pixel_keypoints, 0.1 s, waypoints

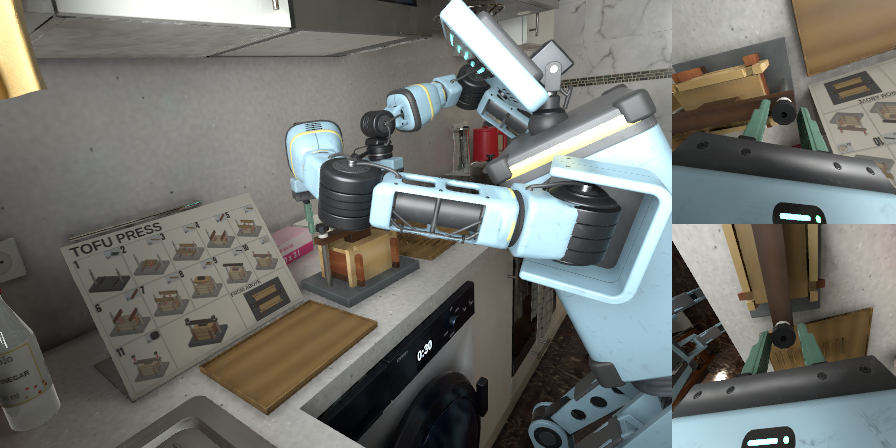R 131 -58 1099, 11 95 29, -73 -12 67, 38. L -34 4 959, 11 95 28, -95 19 -26, 39. Base. Camera 459, -11 -95 -29

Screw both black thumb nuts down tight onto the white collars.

R543401500558468498537465502 L479427500472505499499497502 B500500500
